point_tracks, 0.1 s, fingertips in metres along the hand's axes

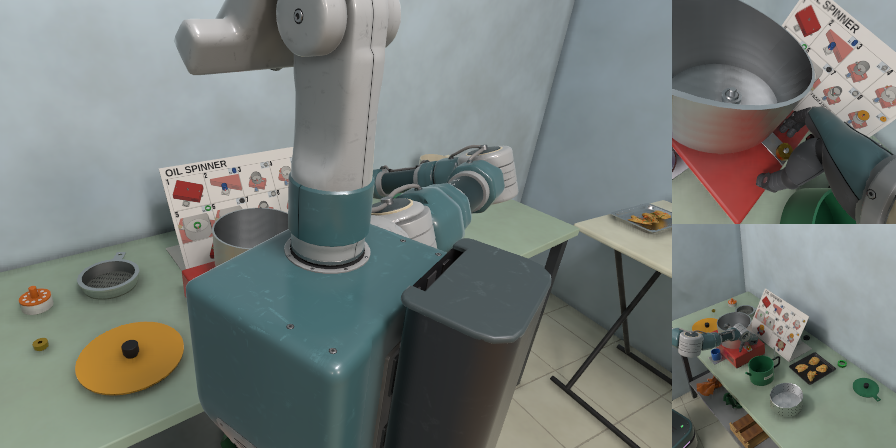R -77 67 1154, -14 93 33, -83 -30 47, 73, tips 26 -3 123, 24 84 126, 6 85 125, -10 40 66, -21 39 60. Base. Camera 1488, 6 -88 -46
0: (310.9, 204.9, 1.114)
1: (319.7, 255.3, 1.132)
2: (290.7, 243.5, 1.176)
3 thumb: (0.026, -0.003, 0.123)
4 index: (0.024, 0.084, 0.126)
5 middle: (0.006, 0.085, 0.125)
6 ring: (-0.010, 0.040, 0.066)
7 little: (-0.021, 0.039, 0.060)
base: (0.000, 0.000, 0.000)

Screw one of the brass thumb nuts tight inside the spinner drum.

0: (312.7, 204.9, 1.122)
1: (319.9, 254.2, 1.143)
2: (294.0, 244.2, 1.180)
3 thumb: (0.015, 0.009, 0.124)
4 index: (0.024, 0.085, 0.125)
7 little: (-0.021, 0.039, 0.059)
